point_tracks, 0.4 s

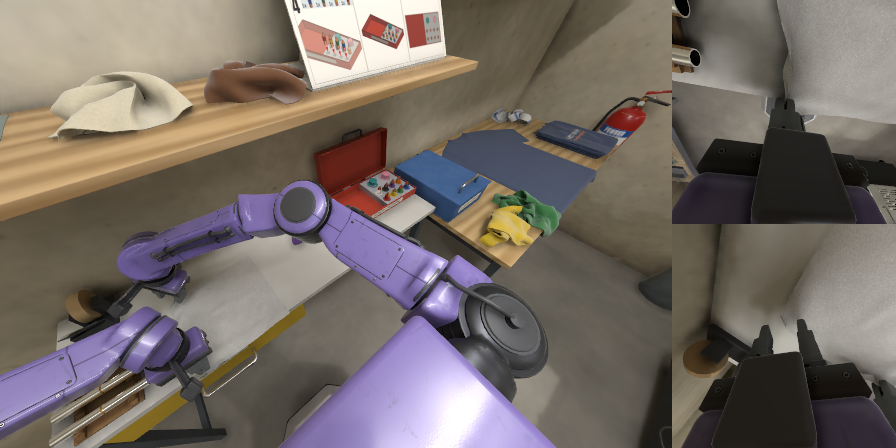R -432 186 590, -31 60 74, 94 32 13, 37. L -304 319 506, 0 67 74, 79 -46 41, 2. Base. Head -38 48. Camera 617, 0 -67 -74
0: (158.6, 273.7, 0.502)
1: (159.7, 290.5, 0.587)
2: (182.0, 296.4, 0.594)
10: (171.9, 351.0, 0.417)
11: (205.6, 360.6, 0.511)
12: (195.3, 367.7, 0.501)
base: (0.000, 0.000, 0.000)
head: (-0.665, 0.838)

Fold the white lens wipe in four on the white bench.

0: (156.9, 276.3, 0.508)
1: (159.3, 295.0, 0.591)
2: (180.2, 298.5, 0.600)
10: (171.8, 351.1, 0.417)
11: (205.0, 361.0, 0.510)
12: (195.8, 367.4, 0.502)
